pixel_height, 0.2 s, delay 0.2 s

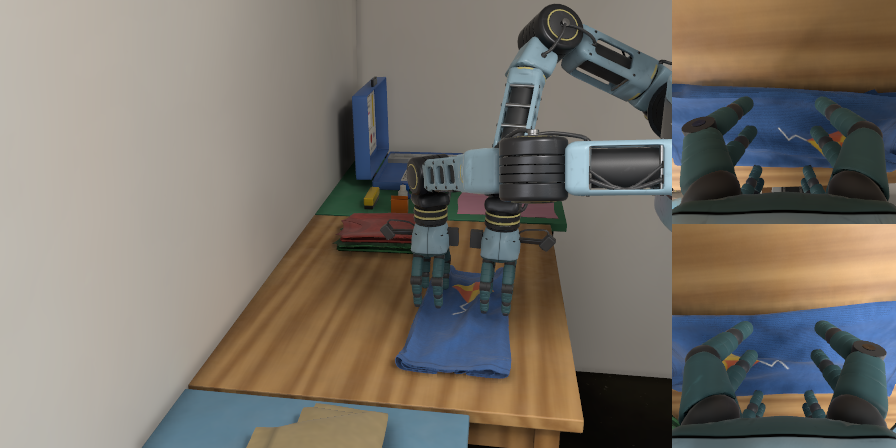R 274 574 1246, -2 100 1, -27 0 -96, 63, tips 18 -40 131, 19 40 131, -19 40 131, -19 -40 131. L 161 573 1279, 2 100 -1, 27 0 96, 63, tips 19 40 131, 19 -40 131, -19 -40 131, -19 40 131. Base. Camera 624, -1 33 95, 100 3 0

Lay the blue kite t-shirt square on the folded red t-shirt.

R494306030500500501500t500500500i500500500m500500500r500500500 L431300031500500499501t500500500r500500500 B500500500
